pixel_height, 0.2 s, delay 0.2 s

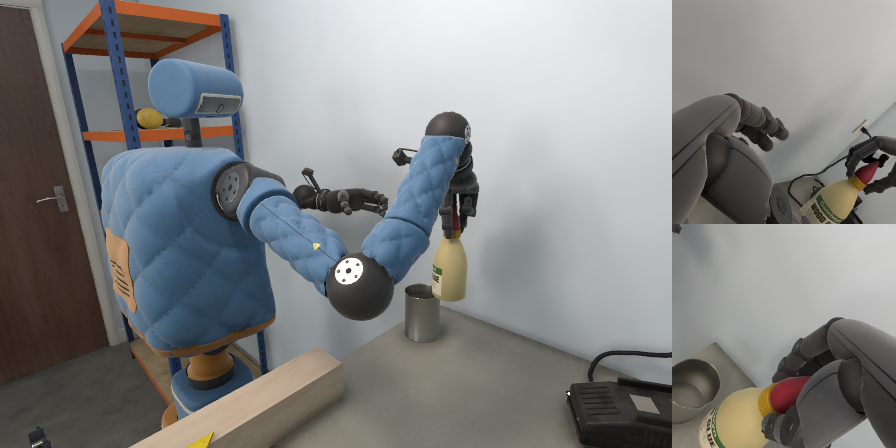R 227 228 737, 0 100 0, 55 0 84, 25, tips 17 26 123, 26 69 124, 6 68 124, -14 43 56. L 68 227 955, 39 16 -91, -92 8 -39, 88, tips 17 5 124, 28 -99 125, 6 -99 125, -17 -99 121. Camera 522, -1 27 96, 100 5 0

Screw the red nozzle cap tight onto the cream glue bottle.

R417221293500433501485t503524492i499486496m500490496r500500500 L387237230506513508499t500500500i500500500m500500500r500500500
